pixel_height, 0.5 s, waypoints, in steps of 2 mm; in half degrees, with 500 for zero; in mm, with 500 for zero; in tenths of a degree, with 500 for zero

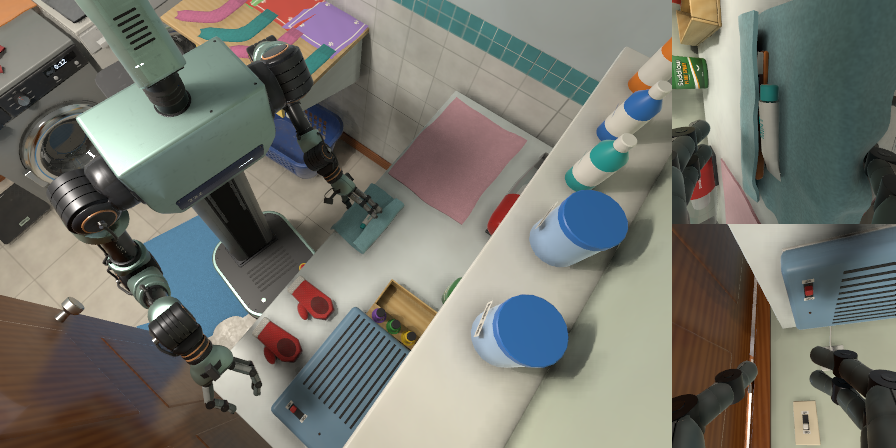R -208 939 -43, 49 64 -59, 76 0 64, 45, tips 0 -32 145, 12 31 146, -12 30 146. L 89 1155 502, 61 62 -50, -48 79 39, 126, tips 0 73 145, 12 -71 146, -12 -72 146. Base. Camera 2033, 0 93 37, 100 0 0

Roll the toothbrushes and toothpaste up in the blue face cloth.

R242396547500500500501t500500500i500500500m500501500 L360206449500500500499t500501500i500500500m500500500 B500500500
